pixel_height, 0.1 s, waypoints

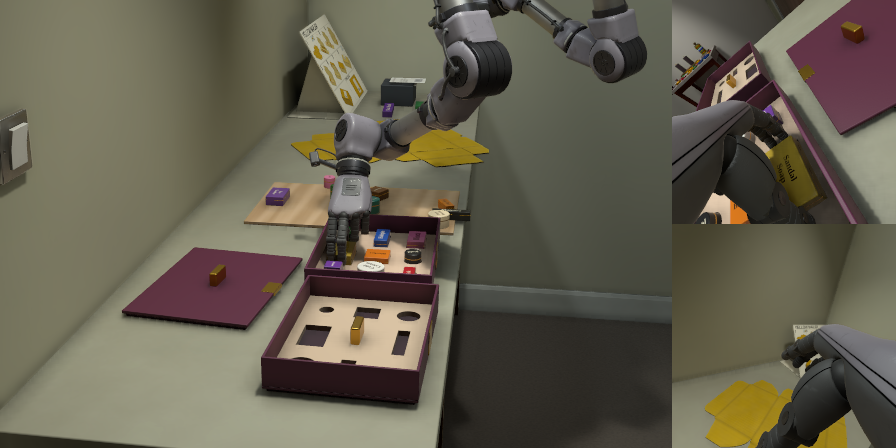R 270 342 2347, -56 82 6, -43 -36 83, 96, tips 15 -12 123, 26 105 124, 5 106 125, -16 106 122, -40 102 103. L 9 646 1688, 1 100 0, 15 -1 99, 85, tips 15 3 124, 25 -97 125, 5 -97 125, -11 -41 61, -27 -38 56. Base. Camera 676, 0 33 94, 100 0 0

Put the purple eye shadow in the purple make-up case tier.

R446034334 L340238050500501500498t500499500i500501500m500501500r500501504l500500503 B500500500
